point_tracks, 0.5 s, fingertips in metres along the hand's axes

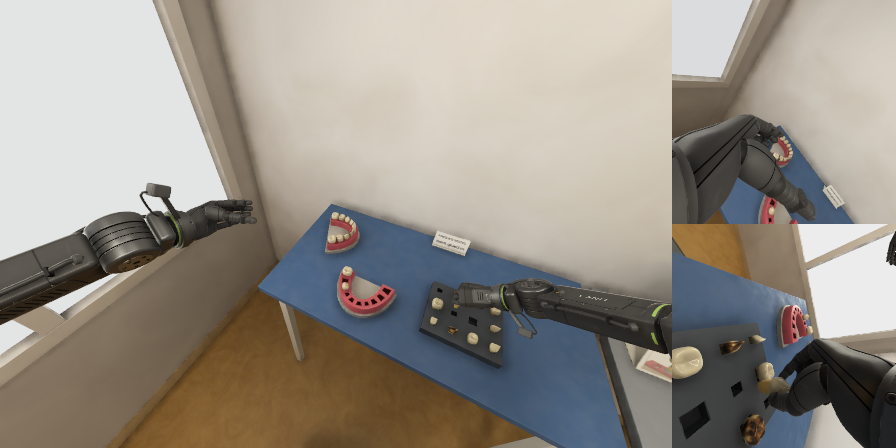R 367 231 698, 6 34 94, -99 -8 10, 9, tips 13 24 105, 13 55 105, 6 37 55, -8 33 50, -18 33 45. L -180 -25 489, 91 -2 41, 39 37 -84, 81, tips 13 10 103, 18 -89 104, 3 -89 105, -11 -90 102, -24 -88 86. Base. Camera 739, 0 -74 -67
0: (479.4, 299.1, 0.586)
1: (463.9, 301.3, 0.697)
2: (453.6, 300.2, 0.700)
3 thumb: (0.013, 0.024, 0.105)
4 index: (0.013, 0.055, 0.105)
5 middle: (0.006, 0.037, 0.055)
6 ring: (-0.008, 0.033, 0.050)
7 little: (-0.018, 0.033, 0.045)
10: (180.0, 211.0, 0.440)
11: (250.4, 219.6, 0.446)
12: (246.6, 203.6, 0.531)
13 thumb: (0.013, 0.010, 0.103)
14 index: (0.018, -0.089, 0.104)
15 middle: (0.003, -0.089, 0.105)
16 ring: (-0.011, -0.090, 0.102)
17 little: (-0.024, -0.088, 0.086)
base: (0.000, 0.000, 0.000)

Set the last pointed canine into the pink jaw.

0: (451.8, 287.9, 0.578)
1: (447.3, 295.4, 0.681)
2: (440.2, 292.1, 0.689)
3 thumb: (0.013, 0.033, 0.102)
4 index: (0.014, 0.047, 0.103)
5 middle: (0.006, 0.037, 0.053)
6 ring: (-0.009, 0.035, 0.048)
7 little: (-0.018, 0.034, 0.044)
10: (179.9, 211.0, 0.440)
11: (250.2, 219.6, 0.446)
12: (246.5, 203.6, 0.531)
